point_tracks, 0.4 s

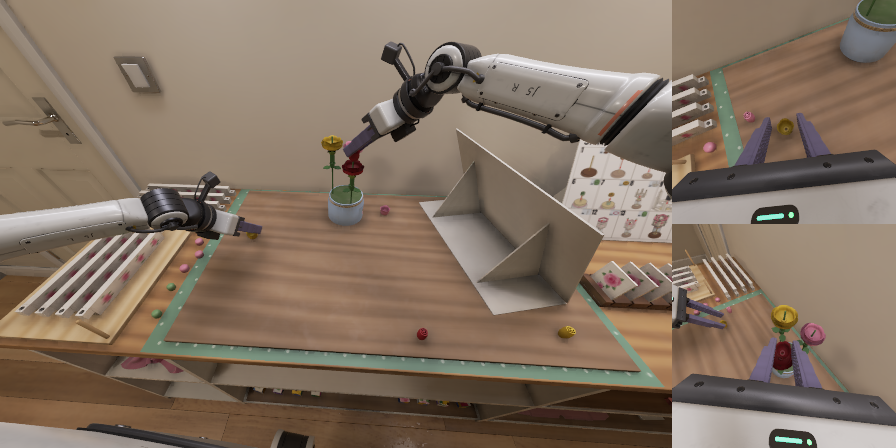R 45 -187 554, -50 16 85, 71 -49 51, 28. L -255 9 659, 22 14 97, 94 24 -25, 47. Base. Camera 520, 0 -72 -69
0: (387.0, 120.3, 0.451)
1: (346.7, 150.3, 0.542)
2: (359.7, 144.2, 0.566)
10: (218.9, 219.8, 0.543)
11: (258.1, 228.8, 0.651)
12: (238.9, 223.2, 0.668)
base: (0.000, 0.000, 0.000)

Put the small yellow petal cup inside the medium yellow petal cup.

0: (386.4, 122.8, 0.455)
1: (347.5, 151.7, 0.547)
2: (358.4, 146.5, 0.567)
10: (221.3, 223.3, 0.553)
11: (259.6, 231.5, 0.660)
12: (240.6, 226.0, 0.677)
